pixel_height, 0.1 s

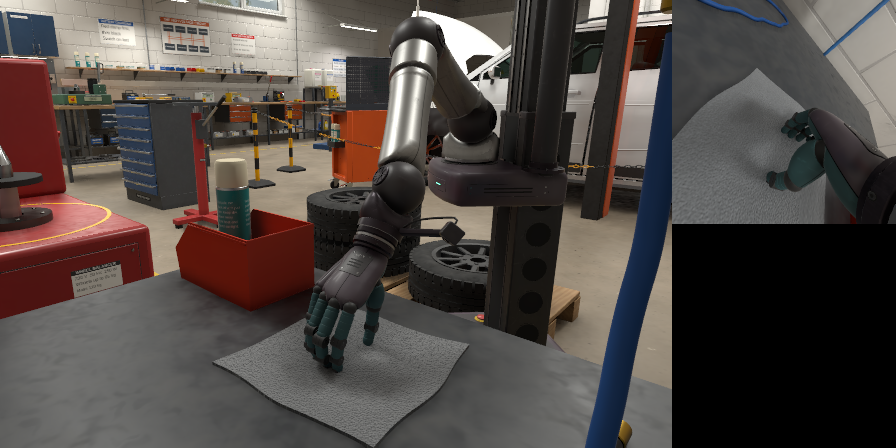R 21 332 575, -6 100 4, -60 -1 -80, 66, tips 15 6 124, 21 87 125, 4 87 125, -13 87 121, -27 89 109. Camera 346, 0 26 97, 100 0 0

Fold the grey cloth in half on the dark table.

R353351010501500499489t500507500i500495500m500495500r500495500l500496501
